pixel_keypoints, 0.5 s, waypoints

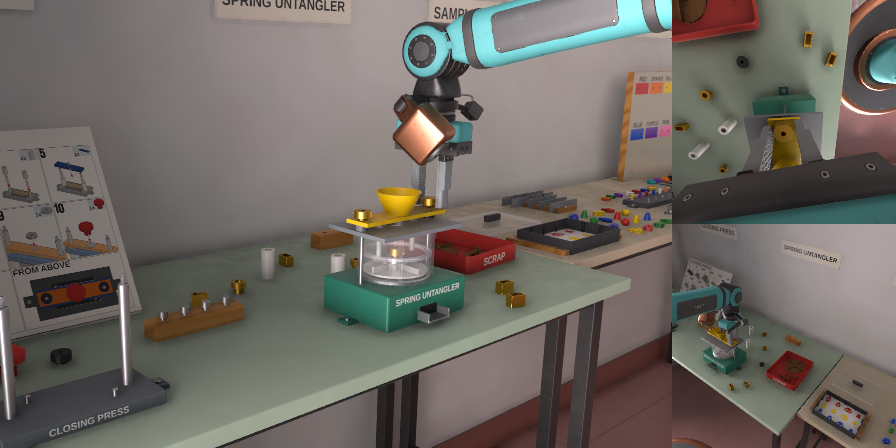R 147 -40 1202, -2 97 23, 77 16 -61, 31. Camera 396, 2 -97 -23

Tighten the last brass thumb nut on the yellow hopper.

R595344501580461475604456525
